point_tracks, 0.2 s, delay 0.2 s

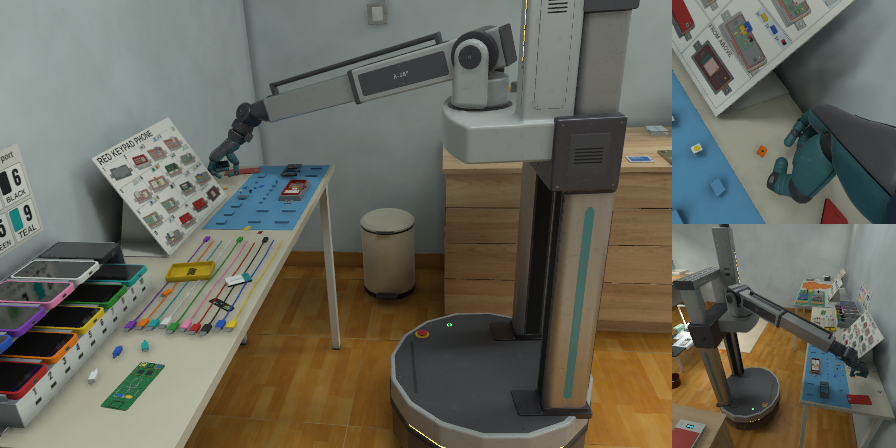R -373 -152 1888, 7 91 41, -97 15 -17, 5, tips 17 29 103, 18 63 104, 6 36 86, -9 31 77, -18 32 70. Base. Camera 1405, -7 -91 -40
0: (218.2, 143.3, 1.839)
1: (227.5, 177.3, 1.890)
2: (220.0, 178.4, 1.886)
3: (0.017, 0.029, 0.103)
4: (0.018, 0.063, 0.104)
5: (0.006, 0.036, 0.086)
6: (-0.009, 0.031, 0.077)
7: (-0.018, 0.032, 0.070)
base: (0.000, 0.000, 0.000)

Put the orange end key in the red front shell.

0: (219.4, 149.4, 1.834)
1: (228.8, 183.4, 1.886)
2: (221.2, 184.4, 1.881)
3: (0.017, 0.030, 0.104)
4: (0.018, 0.065, 0.105)
5: (0.006, 0.036, 0.088)
6: (-0.009, 0.031, 0.078)
